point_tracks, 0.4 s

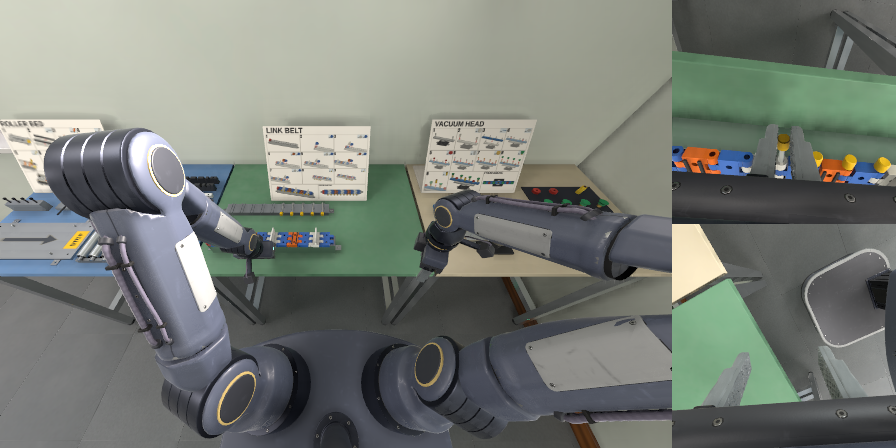R 233 110 604, 0 60 80, -37 74 -56, 67. L -242 107 767, -1 30 95, -100 2 -1, 12. Base. Head 0 53. Camera 740, 0 -60 -80
0: (438.5, 239.7, 0.508)
1: (424.7, 251.0, 0.628)
2: (419.7, 278.5, 0.580)
10: (251.5, 247.6, 0.652)
11: (259.0, 254.7, 0.767)
12: (268.4, 254.5, 0.767)
base: (0.000, 0.000, 0.000)
head: (0.000, 0.925)

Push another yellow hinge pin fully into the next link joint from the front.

0: (438.4, 239.6, 0.508)
1: (424.6, 251.0, 0.628)
2: (419.7, 278.4, 0.580)
10: (252.5, 244.5, 0.659)
11: (261.4, 251.9, 0.774)
12: (267.3, 251.8, 0.774)
head: (0.003, 0.923)
